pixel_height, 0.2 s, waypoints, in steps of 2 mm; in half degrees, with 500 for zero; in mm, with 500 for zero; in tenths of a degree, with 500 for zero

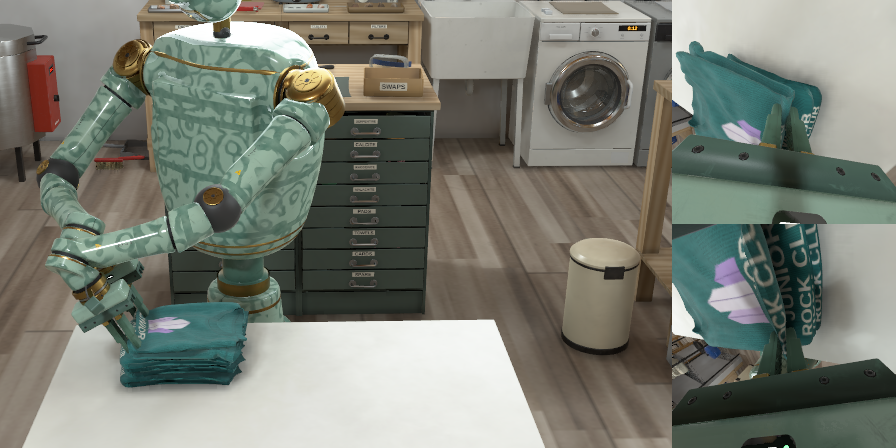R -402 938 1774, 48 88 3, -88 48 -5, 8. L -393 937 1643, 48 88 3, -87 48 -6, 8. Base. Camera 1803, 0 38 92, 100 -1 0

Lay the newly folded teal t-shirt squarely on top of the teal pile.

R137312431500499502496 L129343432501500502496 B500500500
